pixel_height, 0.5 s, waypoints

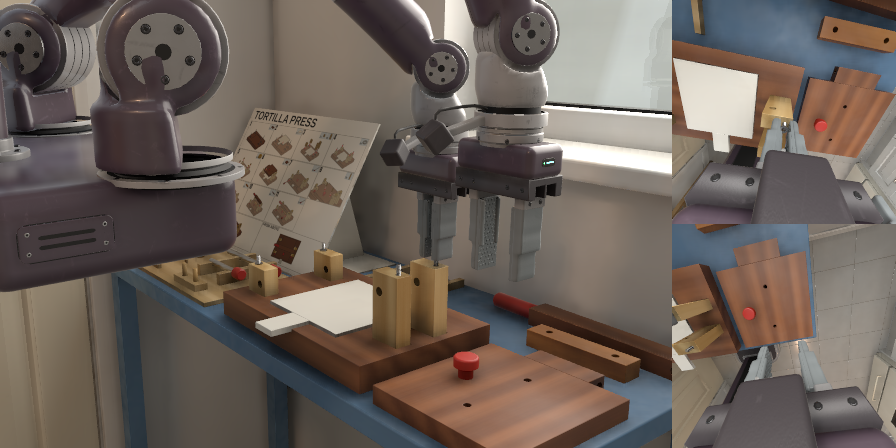R 167 220 731, -1 100 0, 59 0 -81, 40. L 124 257 913, 0 100 1, 59 1 -80, 11. Base. Camera 409, 0 24 97, 100 1 0

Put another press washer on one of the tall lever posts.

R502261189 L435255143499500500489 B500500500
